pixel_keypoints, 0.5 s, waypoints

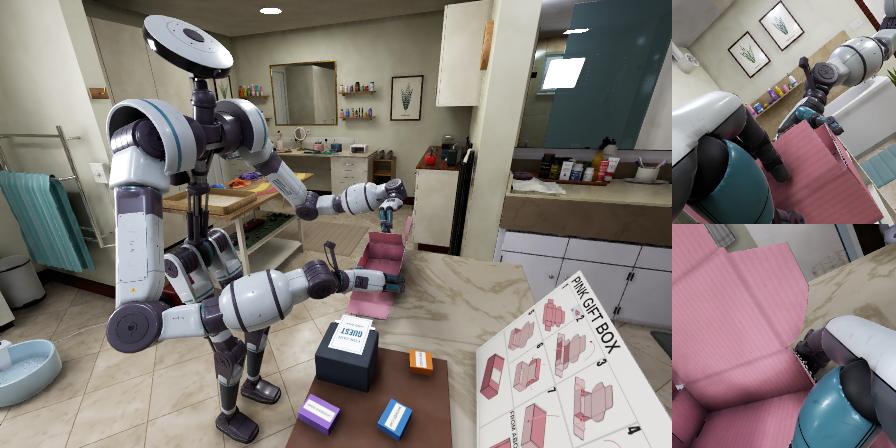R 135 175 990, 33 12 94, 93 16 -34, 119, tips 21 -24 146, 29 141 147, 6 139 150. L 196 43 1169, -7 97 -21, 28 23 93, 18, tips 21 -31 153, 23 -84 155, 9 -54 93. Base. Camera 585, -3 -93 -38

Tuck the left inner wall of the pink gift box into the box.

R531579502520570502560583502t501501501i501498501m500500500 L548486473548531498547533488t500500500i499498501m500500500 B500500499
